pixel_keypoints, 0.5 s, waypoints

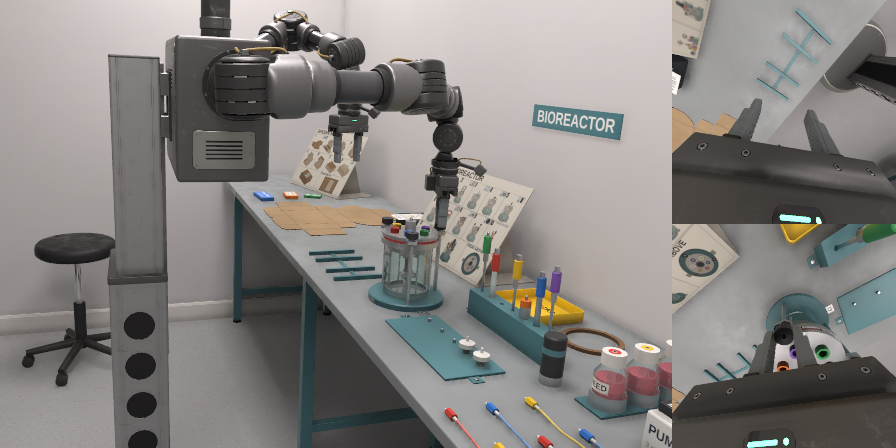R 259 -8 1568, -4 97 24, 3 24 -97, 26. L 31 -187 1792, -5 97 24, -76 12 -64, 60. Base. Camera 552, 5 -97 -24

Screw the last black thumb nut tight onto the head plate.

R607423500600490505606498496 L512336500 B500500500
